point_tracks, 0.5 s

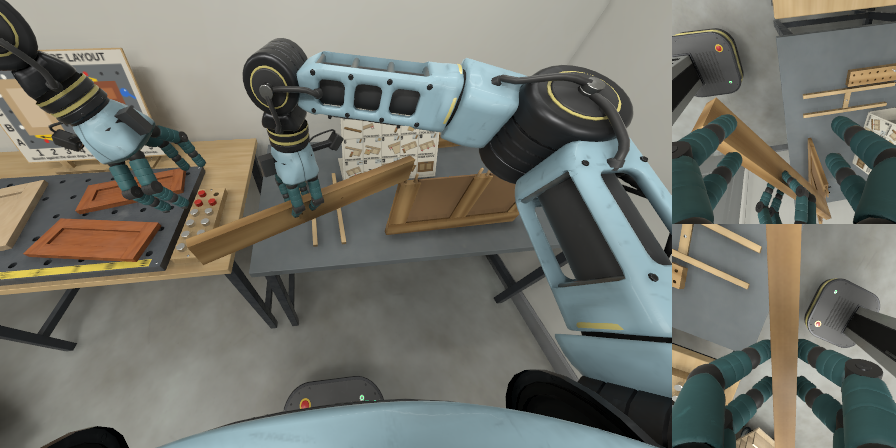R -70 -41 446, 0 63 78, 51 67 -54, 12, tips 18 -14 131, 19 14 131, -19 14 131, -19 -14 131. L -268 -73 387, 28 50 82, -1 -85 52, 77, tips 18 47 131, 19 -47 131, -19 -46 131, -19 46 131. Base. Camera 664, 0 -63 -78
0: (290.7, 149.2, 0.353)
1: (296.6, 197.4, 0.455)
2: (303.4, 207.4, 0.438)
3: (0.018, -0.014, 0.131)
4: (0.019, 0.014, 0.131)
5: (-0.019, 0.014, 0.131)
6: (-0.019, -0.014, 0.131)
10: (101.1, 119.7, 0.289)
11: (189.5, 160.7, 0.413)
12: (169.5, 203.1, 0.362)
13: (0.018, 0.047, 0.131)
14: (0.019, -0.047, 0.131)
15: (-0.019, -0.046, 0.131)
16: (-0.019, 0.046, 0.131)
base: (0.000, 0.000, 0.000)

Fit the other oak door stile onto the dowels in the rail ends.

0: (281.7, 147.8, 0.344)
1: (293.0, 198.7, 0.444)
2: (292.9, 206.1, 0.431)
3: (0.018, 0.013, 0.117)
4: (0.019, -0.025, 0.102)
5: (-0.019, -0.026, 0.102)
6: (-0.019, 0.026, 0.102)
10: (123.9, 142.2, 0.314)
11: (195.5, 181.8, 0.437)
12: (179.4, 219.9, 0.377)
13: (0.018, 0.046, 0.131)
14: (0.019, -0.046, 0.131)
